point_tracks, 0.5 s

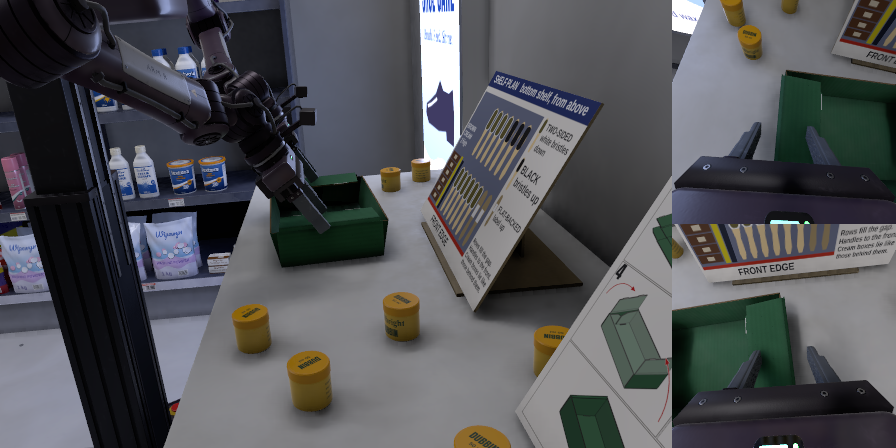R -27 -14 939, 59 72 36, 7 39 -92, 64. L -54 -109 1206, 59 76 28, 10 27 -96, 64. Base. Camera 389, -8 -94 -34
0: (273.1, 159.1, 0.896)
1: (317.7, 205.5, 0.977)
2: (320.2, 224.8, 0.900)
10: (274.1, 126.0, 1.173)
11: (310.7, 175.2, 1.166)
12: (308.3, 168.0, 1.246)
base: (0.000, 0.000, 0.000)

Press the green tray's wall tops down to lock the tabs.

0: (272.3, 176.1, 0.908)
1: (319.0, 220.7, 0.985)
2: (323.7, 237.1, 0.905)
10: (271.8, 140.7, 1.181)
11: (311.4, 187.5, 1.181)
12: (308.9, 176.7, 1.259)
